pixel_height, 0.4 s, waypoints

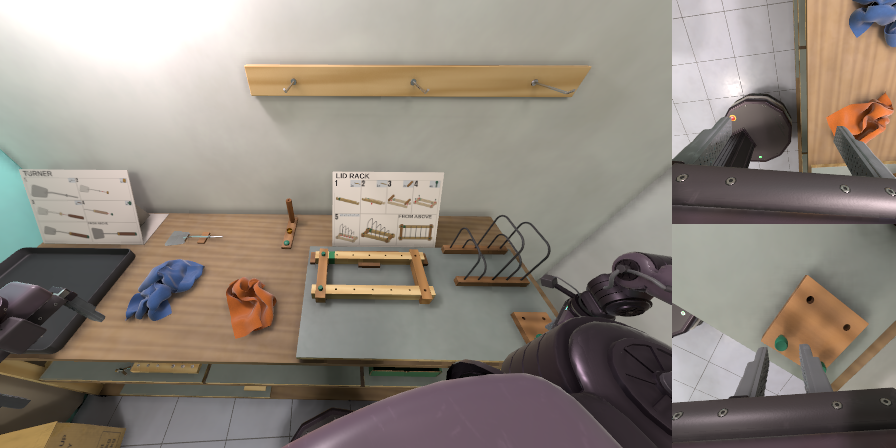R 573 630 223, 0 100 0, 77 0 64, 32. L -436 393 108, 0 100 0, 17 0 99, 110. Base. Camera 719, 0 70 71, 100 0 0

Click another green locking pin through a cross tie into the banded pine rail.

R548332090499500500500 L058353327500500500500 B501500500
